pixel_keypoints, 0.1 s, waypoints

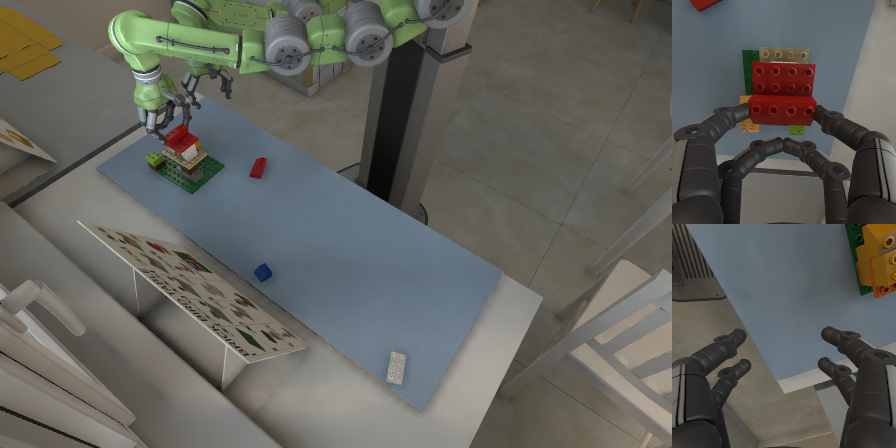R -364 -371 1250, -5 59 81, -85 40 -35, 76, tips 18 -46 147, 18 46 147, -18 46 147, -18 -46 147. L -416 -236 1069, -4 58 81, -55 67 -51, 56, tips 18 34 146, 18 -38 146, -18 -6 140, -18 4 139. Base. Camera 919, 6 -58 -81

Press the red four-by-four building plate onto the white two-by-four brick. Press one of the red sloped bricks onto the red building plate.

R367253500388302499360315501t500500500i500500500m500500500r500500500 L320302506325371510343351503t501463486i498552478m500519489r500482489 B500499500
